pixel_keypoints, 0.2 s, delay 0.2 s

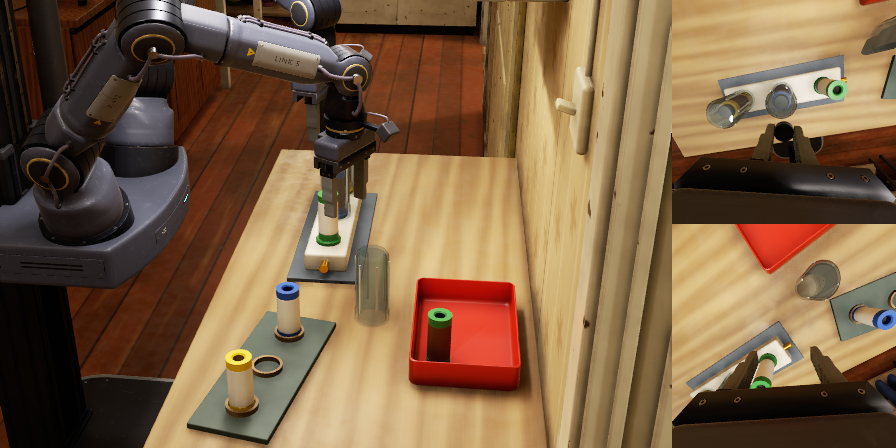R 16 -39 1558, 1 89 46, -58 38 -72, 74. L -33 -167 1703, 1 89 46, -38 43 -82, 26. Base. Camera 839, -1 -89 -46

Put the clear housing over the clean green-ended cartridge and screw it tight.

R530403448547491450511523450 L488300452487402459491396447 B500500500
